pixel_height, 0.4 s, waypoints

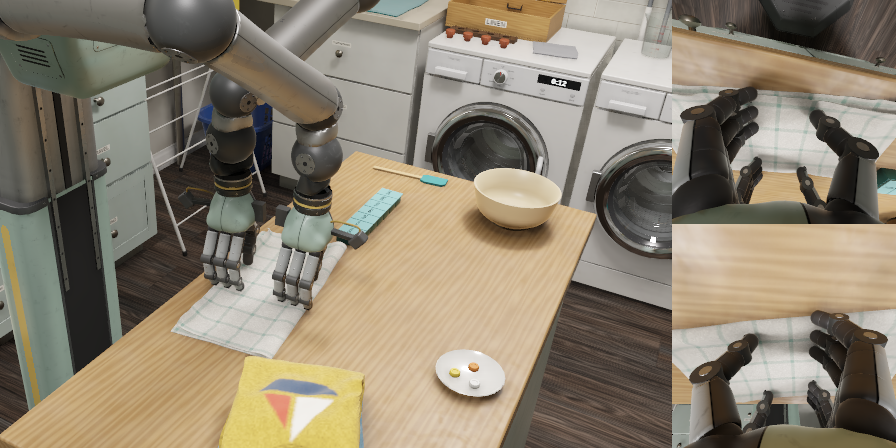R -11 688 990, -4 100 0, -35 -1 -94, 58, tips 0 -39 145, 23 37 147, 0 37 147, -23 37 147. L -125 688 1031, 4 100 -3, 35 1 94, 58, tips 0 39 145, 23 -37 147, 0 -37 147, -23 -37 147. Base. Camera 708, 3 50 87, 100 -6 0

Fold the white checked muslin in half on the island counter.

R303284019500500500489t500509499i500495499m500495499r500495499 L237268017500500500489t500492499i500504499m500504499r500504500 B500500500
